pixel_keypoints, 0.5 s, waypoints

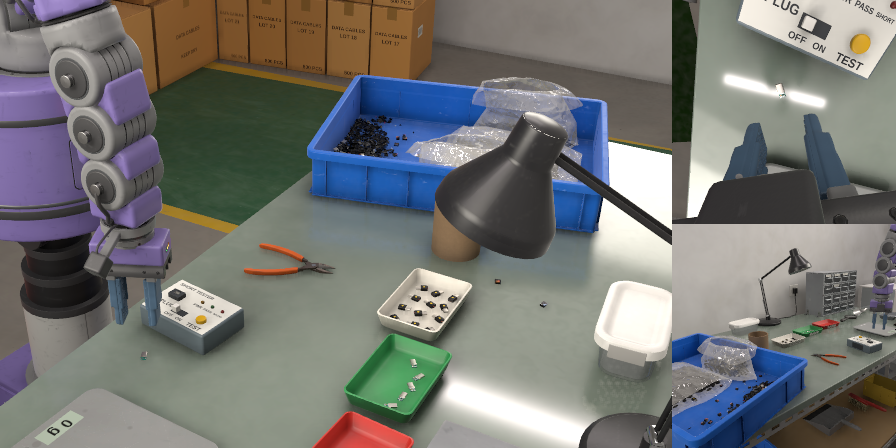R -271 121 1220, -2 87 50, 100 5 -3, 34. Base. Camera 798, 2 -87 -49

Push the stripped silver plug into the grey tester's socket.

R296570523284678521323678523
